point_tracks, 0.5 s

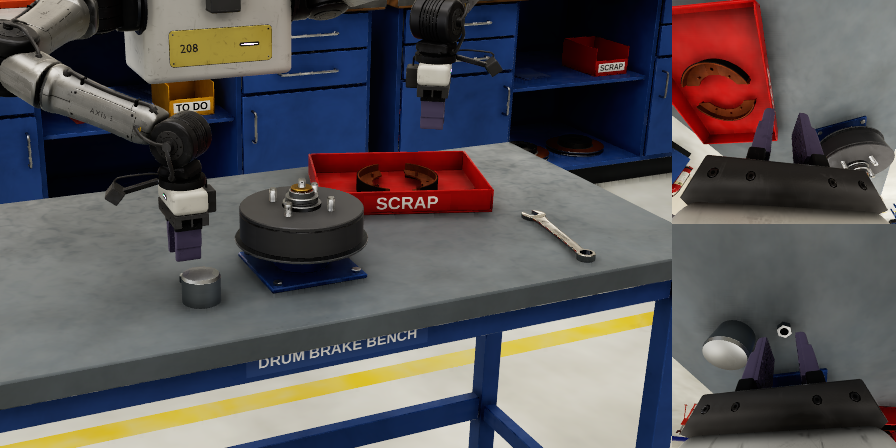R -232 36 1627, -2 93 36, -40 -34 85, 30. L 167 -182 1843, -1 93 36, -15 35 -92, 25. Base. Camera 682, 1 -93 -36
0: (180.9, 172.3, 1.583)
1: (188.1, 252.4, 1.606)
2: (179.2, 240.8, 1.648)
10: (434.8, 49.9, 1.800)
11: (430.6, 121.9, 1.822)
12: (432.2, 115.1, 1.864)
base: (0.000, 0.000, 0.000)

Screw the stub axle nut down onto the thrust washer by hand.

0: (181.8, 195.2, 1.597)
1: (188.9, 274.3, 1.620)
2: (180.0, 262.3, 1.662)
